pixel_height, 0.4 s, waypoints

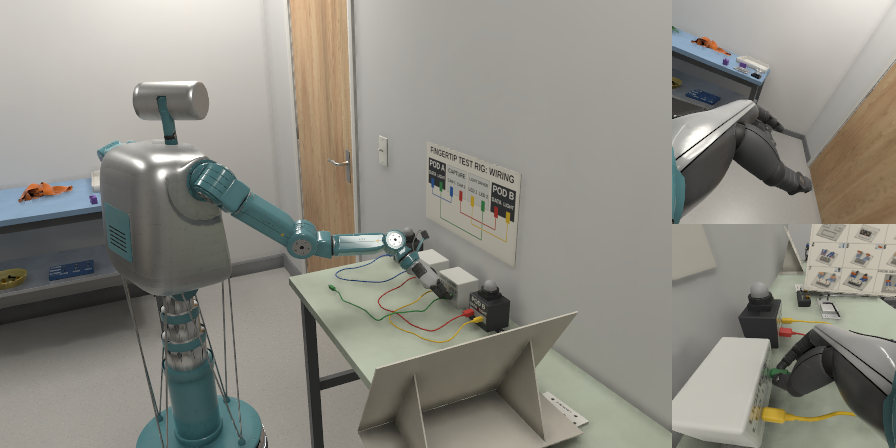R 298 806 1523, 64 76 15, 15 7 -99, 0, tips 13 38 123, 16 59 125, 7 46 63. L -632 735 2215, 67 42 61, 67 0 -74, 57, tips 15 2 124, 15 -96 125, 6 -44 74. Base. Camera 849, -2 35 94, 100 4 0

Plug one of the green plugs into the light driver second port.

R447293042501499499500t506527487i506471486m500500500 L190209114500500500499t500500500i500500500m500500499 B500500500
